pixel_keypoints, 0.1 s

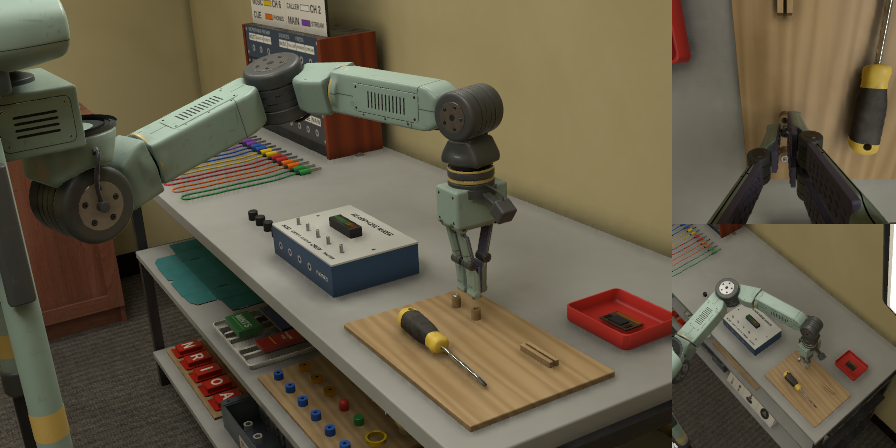R 197 82 1221, 8 94 34, -89 22 -39, 6. Base. Camera 576, -8 -94 -34

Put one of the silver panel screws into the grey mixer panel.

R622447511630562509619567511 B500500500
